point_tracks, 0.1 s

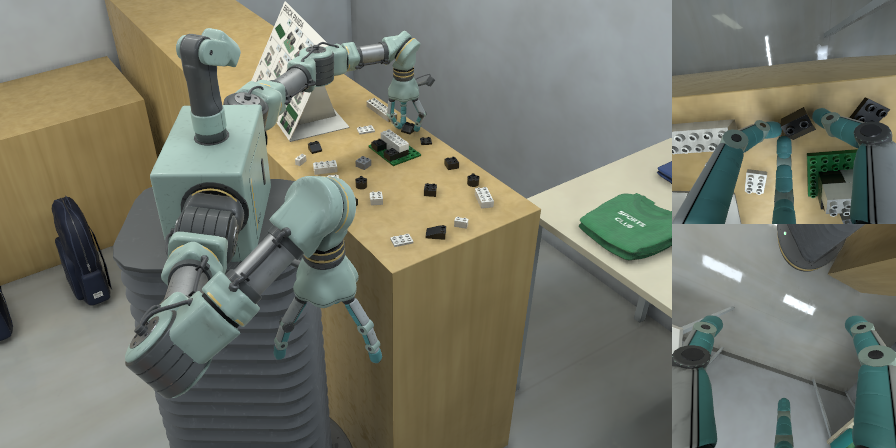R -9 166 1125, 5 80 60, 91 -29 30, 142, tips 0 -82 147, 71 41 147, -71 41 147. L 201 -300 2201, 5 80 59, 81 31 -49, 30, tips 0 45 147, 10 -6 147, -11 -6 147. Base. Camera 2048, -5 -80 -59
0: (324.4, 271.7, 1.054)
1: (279.5, 349.7, 1.101)
2: (376.6, 314.5, 1.150)
3: (0.000, -0.082, 0.147)
4: (0.071, 0.041, 0.147)
5: (-0.071, 0.041, 0.147)
10: (402.5, 85.6, 2.130)
11: (409.6, 124.4, 2.189)
12: (395.2, 120.4, 2.213)
13: (0.000, 0.045, 0.147)
14: (0.010, -0.006, 0.147)
15: (-0.011, -0.006, 0.147)
base: (0.000, 0.000, 0.000)

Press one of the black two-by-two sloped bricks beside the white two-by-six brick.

0: (324.2, 271.8, 1.054)
1: (279.4, 349.7, 1.101)
2: (376.4, 314.5, 1.150)
10: (402.5, 86.2, 2.131)
11: (409.6, 125.0, 2.190)
12: (395.3, 120.9, 2.214)
